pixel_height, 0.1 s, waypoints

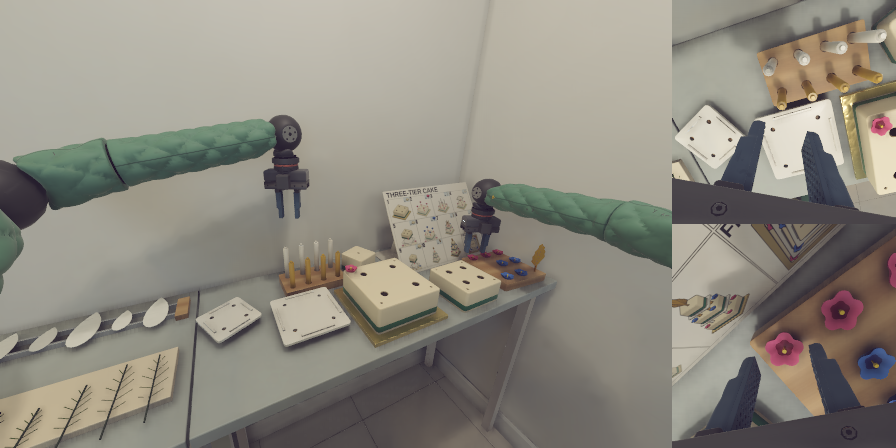R 497 398 806, 0 100 0, 100 0 -6, 44. L -130 215 659, 0 100 0, 100 0 -9, 34. Base. Head 4 20. Camera 467, 0 35 94, 100 0 0

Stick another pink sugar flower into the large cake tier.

R473250061 L288212253500499500500 B500500500 E498501
